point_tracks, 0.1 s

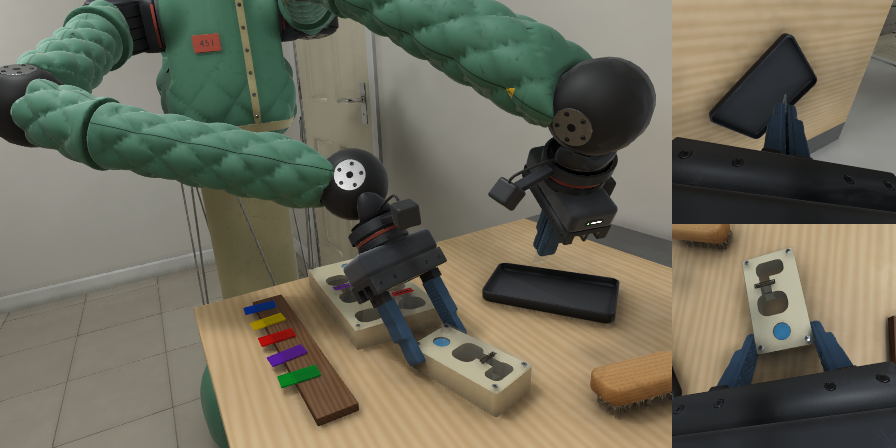R 112 132 517, 44 87 -22, -80 27 -54, 60. L 268 25 581, 12 64 76, -14 -74 65, 1. Camera 328, -10 -94 -33
0: (384.7, 246.2, 0.543)
1: (456.7, 325.6, 0.539)
2: (408.9, 354.3, 0.496)
10: (570.6, 174.7, 0.490)
11: (541.1, 236.4, 0.588)
12: (548.3, 249.0, 0.574)

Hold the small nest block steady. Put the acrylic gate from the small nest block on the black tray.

0: (384.7, 246.7, 0.543)
1: (455.1, 327.1, 0.537)
2: (411.3, 353.5, 0.497)
10: (573.3, 193.7, 0.500)
11: (545.4, 243.5, 0.604)
12: (550.2, 256.5, 0.592)
